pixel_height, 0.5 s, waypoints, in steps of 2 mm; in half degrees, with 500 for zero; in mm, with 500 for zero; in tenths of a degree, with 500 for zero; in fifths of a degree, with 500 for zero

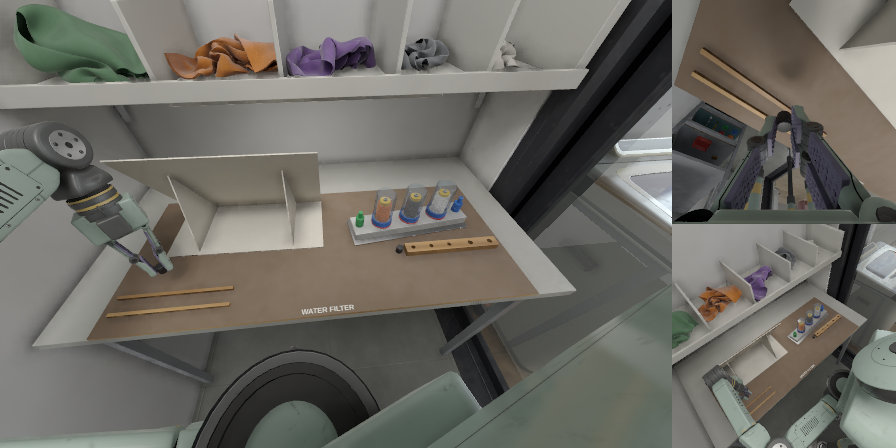R -379 404 261, 19 97 -18, 71 0 71, 16. Base. Head -24 47. Camera 1308, 0 73 68, 100 0 0

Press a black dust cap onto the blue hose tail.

R235262459499568499493 B500500500
